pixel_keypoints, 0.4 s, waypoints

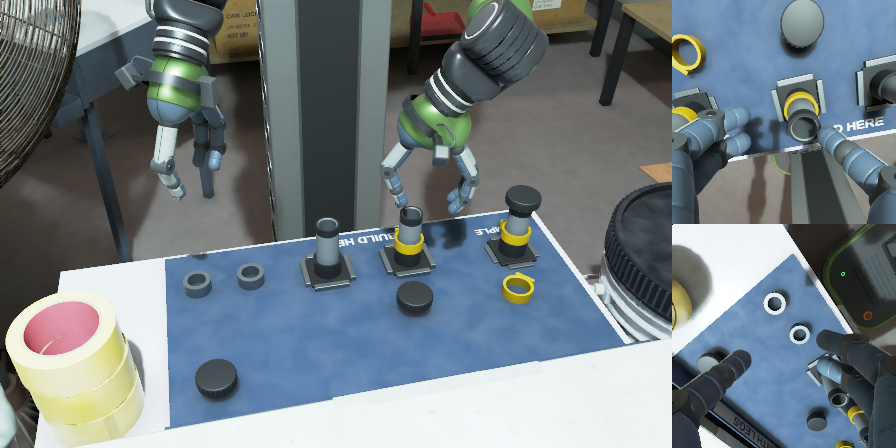R -178 -65 823, 0 78 62, 34 -59 73, 52, tips 0 -35 146, 12 34 147, -12 34 147. L 125 -35 898, 2 79 62, -100 -4 9, 53, tips 0 36 145, 12 -35 147, -12 -34 146. Base. Camera 663, 0 -78 -63

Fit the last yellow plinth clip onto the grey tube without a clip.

R343291499343444501370402497t500500500i500500500m500500500 L701430482659529495708551475t500499499i500500500m500500500 B500500500
